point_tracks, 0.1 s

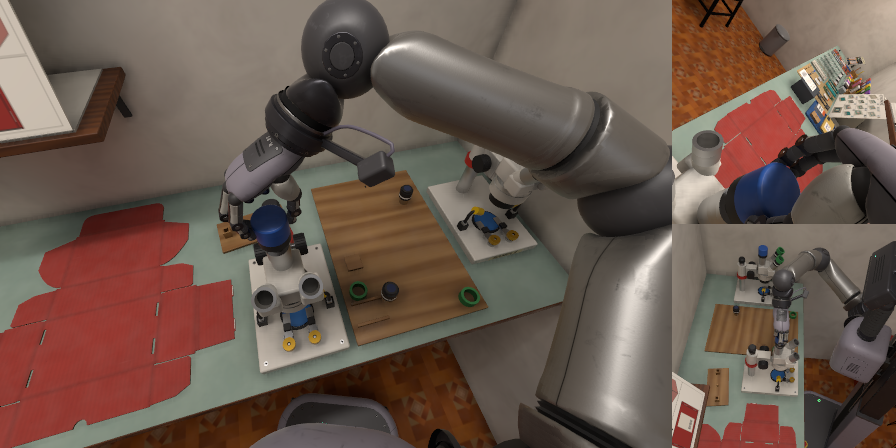R -81 -2 344, -1 57 82, -94 27 -20, 37, tips 12 13 105, 21 63 106, 5 63 105, -9 36 47. Base. Camera 588, 0 -59 -81
0: (242.8, 142.0, 0.245)
1: (291.1, 215.3, 0.350)
2: (244.7, 227.9, 0.338)
3: (0.012, 0.013, 0.105)
4: (0.021, 0.063, 0.106)
5: (0.005, 0.063, 0.105)
6: (-0.009, 0.036, 0.047)
base: (0.000, 0.000, 0.000)

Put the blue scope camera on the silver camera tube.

0: (243.2, 143.4, 0.247)
1: (285.3, 217.5, 0.350)
2: (251.2, 226.8, 0.342)
3: (0.014, 0.030, 0.102)
4: (0.020, 0.056, 0.104)
5: (0.005, 0.055, 0.103)
